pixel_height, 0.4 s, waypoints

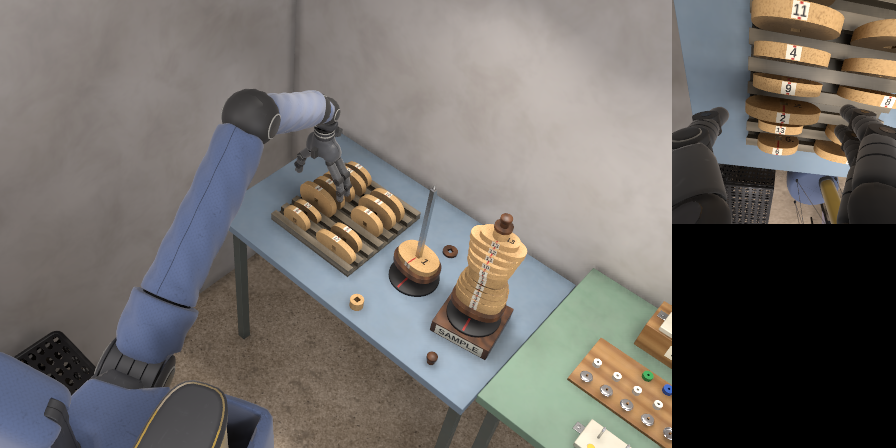R 55 1509 1588, 0 100 1, 79 0 -62, 147, tips 0 -86 177, 15 84 178, -15 84 178. Base. Camera 1645, 5 73 68, 100 -7 0

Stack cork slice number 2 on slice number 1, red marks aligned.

R319194071500500500501t500500500i500500500m500500500 B500500500
